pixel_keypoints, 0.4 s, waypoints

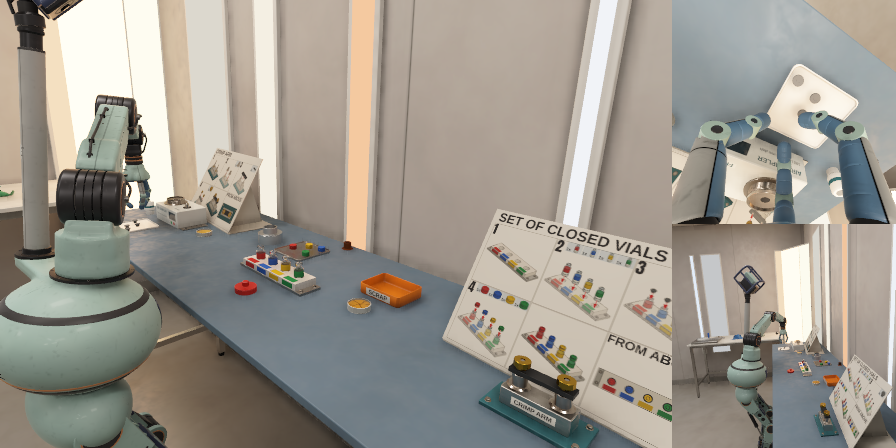R -724 -72 1619, -1 96 28, -67 -22 71, 37, tips 0 -26 146, 23 14 147, -23 13 147. Base. Camera 491, 2 -96 -28

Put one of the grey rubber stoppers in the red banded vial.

R300421499307471497301466502t500500499i500500500m500501499 B515559500
